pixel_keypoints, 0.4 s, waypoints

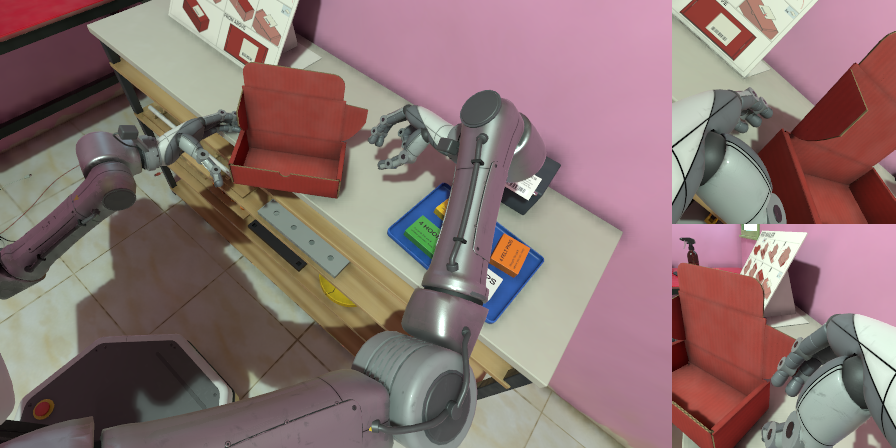R 83 -134 676, -64 35 68, -15 -93 34, 34, tips 14 26 134, 25 76 136, 7 76 135, -10 43 72. L -202 -150 748, 93 30 24, -11 81 -58, 104, tips 6 34 119, 25 -136 118, 6 -136 119, -12 -137 115. Base. Camera 1372, 9 -53 -84

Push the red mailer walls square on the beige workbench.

R597336500547411498541370501t500500500i500500500m500501499r499500500 L350361504402425503417362503t500493506i500508507m500508507r500509508 B500500500
